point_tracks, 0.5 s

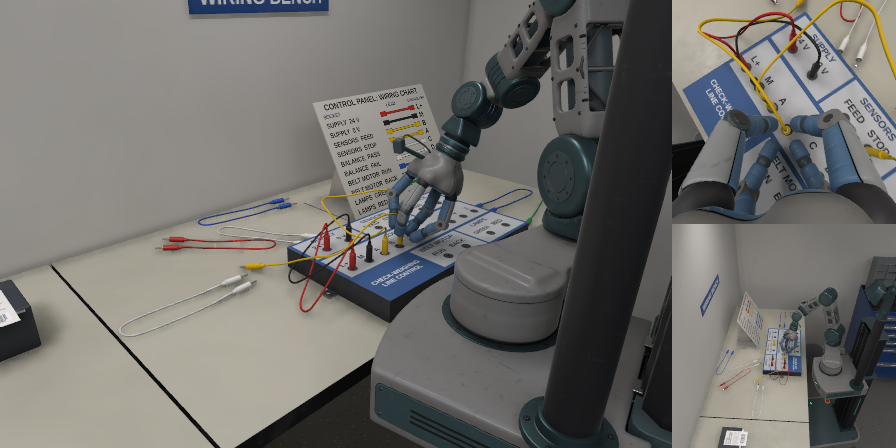R 136 8 996, -46 85 25, 49 1 87, 28, tips 0 -24 157, 25 0 157, 0 24 157, -23 0 157. Base. Camera 1317, 0 -91 -41
0: (436.7, 172.7, 0.967)
1: (400.5, 226.9, 0.975)
2: (409.9, 227.1, 1.017)
3: (0.000, -0.024, 0.157)
4: (0.025, 0.000, 0.157)
5: (0.000, 0.024, 0.157)
6: (-0.023, 0.000, 0.157)
base: (0.000, 0.000, 0.000)

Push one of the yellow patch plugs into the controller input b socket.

0: (404.3, 163.5, 0.945)
1: (395.9, 226.2, 0.980)
2: (405.1, 220.2, 1.007)
3: (0.000, -0.018, 0.158)
4: (0.017, 0.000, 0.158)
5: (0.000, 0.017, 0.158)
6: (-0.017, 0.000, 0.158)
